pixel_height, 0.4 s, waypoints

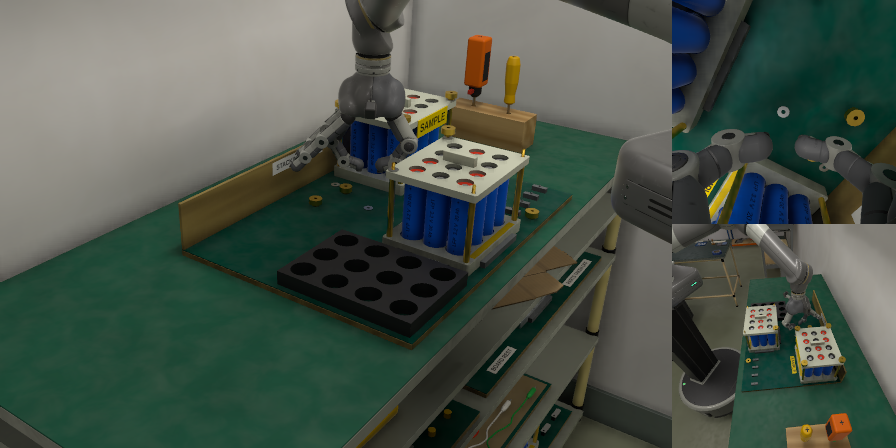R 68 534 1263, 0 100 -1, -99 1 12, 19, tips 0 -23 158, 30 125 157, 0 20 160, -30 125 157. Base. Camera 623, 1 45 89, 100 -2 0

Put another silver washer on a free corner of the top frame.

R367206014502501501499t500500500i500500500m500500500r500501500 B500500500
